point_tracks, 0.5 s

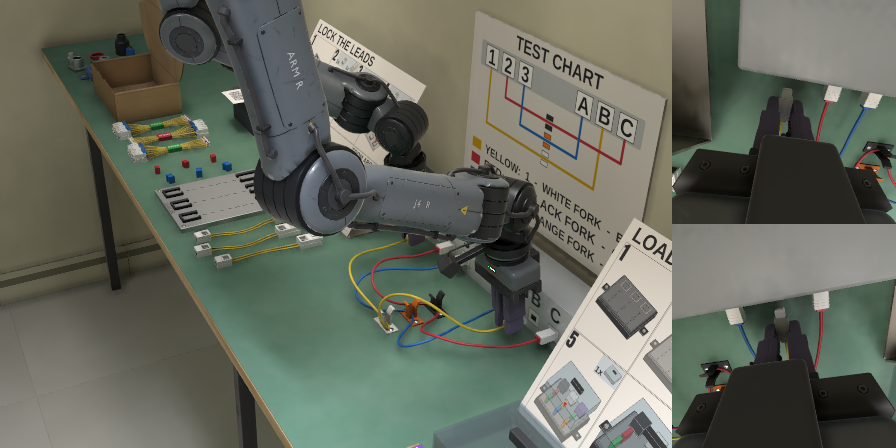R 256 142 1321, 14 82 56, 45 45 -77, 14. L 133 17 1538, 14 82 56, 44 45 -77, 14. Base. Camera 829, 0 -86 -50
0: (505.7, 254.1, 1.254)
1: (501.3, 313.0, 1.334)
2: (515.0, 325.3, 1.308)
10: (405.7, 173.6, 1.472)
11: (417.1, 237.5, 1.525)
12: (407.0, 228.4, 1.552)
base: (0.000, 0.000, 0.000)

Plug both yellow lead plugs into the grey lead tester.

0: (506.5, 255.4, 1.259)
1: (504.7, 316.5, 1.334)
2: (512.8, 323.7, 1.318)
10: (408.5, 175.4, 1.474)
11: (417.6, 237.2, 1.533)
12: (411.6, 231.9, 1.548)
